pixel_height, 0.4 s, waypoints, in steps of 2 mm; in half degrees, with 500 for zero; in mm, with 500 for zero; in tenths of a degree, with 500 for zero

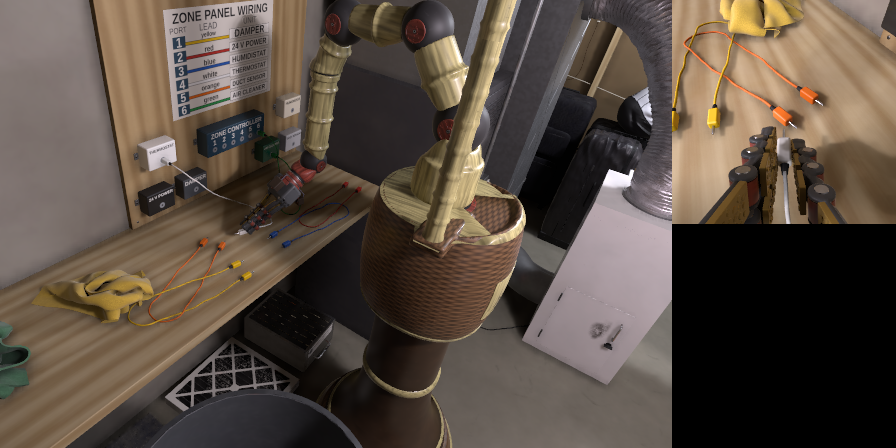R -169 821 1118, -64 60 -48, -60 0 80, 13. Base. Camera 1738, 7 58 82, 99 -12 0

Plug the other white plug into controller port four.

R249199497500532499487 B500500500
